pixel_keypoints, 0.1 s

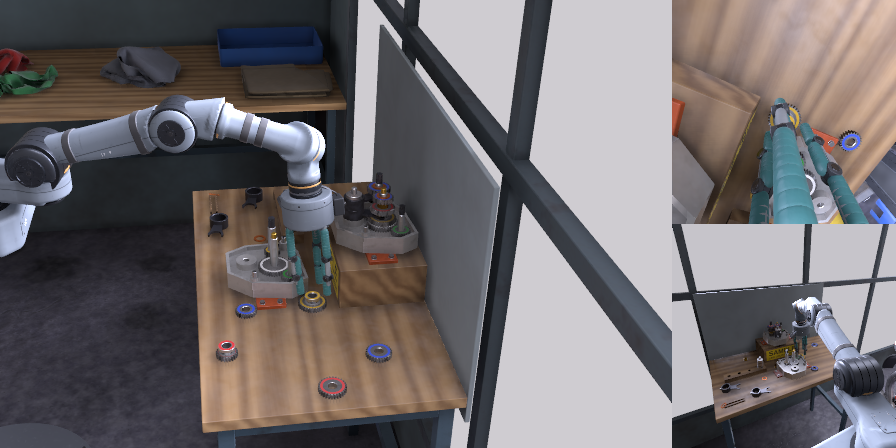R -41 121 1739, 8 91 40, -22 41 -89, 47. Base. Camera 1020, 2 -87 -49

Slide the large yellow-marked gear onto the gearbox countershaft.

R473509500
